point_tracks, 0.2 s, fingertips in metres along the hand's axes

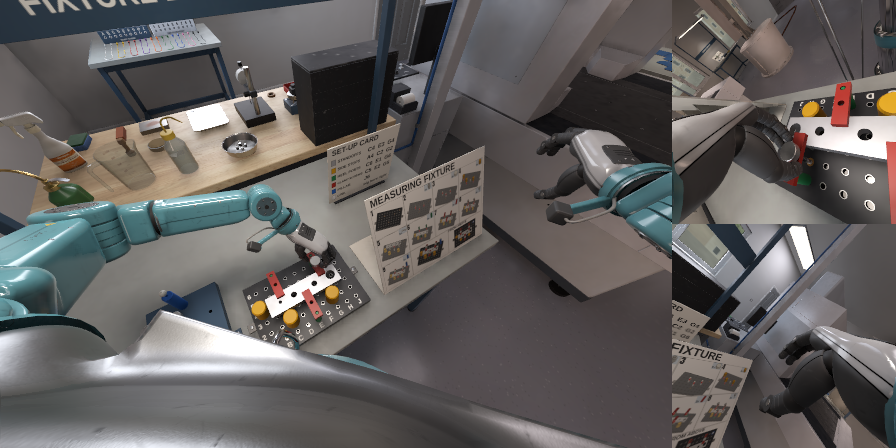R 378 -94 412, 14 6 99, 20 -98 3, 65, tips 15 6 125, 24 87 125, 7 87 126. L -58 99 627, -1 60 80, -98 -17 11, 33, tips 15 -23 125, 24 -71 125, 6 -71 126. Base. Head 14 53. Camera 660, 0 -60 -80
0: (616.2, 144.3, 0.294)
1: (540.4, 193.7, 0.411)
2: (548.9, 147.6, 0.414)
3 thumb: (0.015, 0.006, 0.125)
4 index: (0.024, 0.087, 0.125)
5 middle: (0.007, 0.087, 0.126)
10: (310.5, 234.7, 0.531)
11: (304.4, 257.4, 0.630)
12: (323.3, 261.0, 0.624)
13 thumb: (0.015, -0.023, 0.125)
14 index: (0.024, -0.071, 0.125)
15 middle: (0.006, -0.071, 0.126)
base: (0.000, 0.000, 0.000)
head: (0.250, 0.933)

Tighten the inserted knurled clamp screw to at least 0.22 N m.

0: (616.4, 144.4, 0.294)
1: (540.5, 193.9, 0.411)
2: (549.1, 147.6, 0.414)
4 index: (0.024, 0.086, 0.125)
10: (310.9, 235.5, 0.531)
11: (304.7, 261.9, 0.623)
12: (324.0, 257.5, 0.631)
